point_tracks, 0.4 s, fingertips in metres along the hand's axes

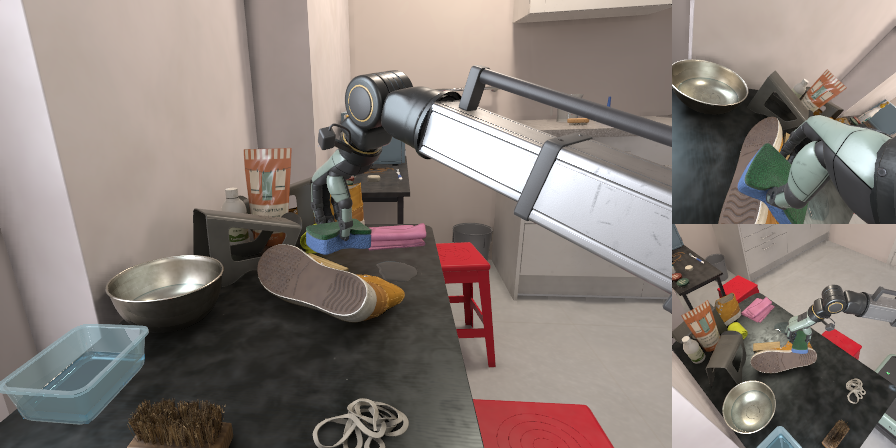R -4 5 705, 4 95 30, -53 -23 82, 39, tips 16 14 125, 21 68 126, 4 67 125, -13 63 123. Camera 379, -4 -95 -30
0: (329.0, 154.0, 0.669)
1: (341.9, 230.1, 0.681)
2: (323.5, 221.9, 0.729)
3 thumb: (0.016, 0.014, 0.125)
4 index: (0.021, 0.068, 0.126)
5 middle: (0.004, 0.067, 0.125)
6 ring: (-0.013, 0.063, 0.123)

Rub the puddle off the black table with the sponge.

0: (367.6, 146.8, 0.769)
1: (377.3, 212.0, 0.790)
2: (360.7, 208.2, 0.820)
3 thumb: (0.016, 0.025, 0.124)
4 index: (0.021, 0.065, 0.125)
5 middle: (0.004, 0.065, 0.125)
6 ring: (-0.013, 0.060, 0.122)
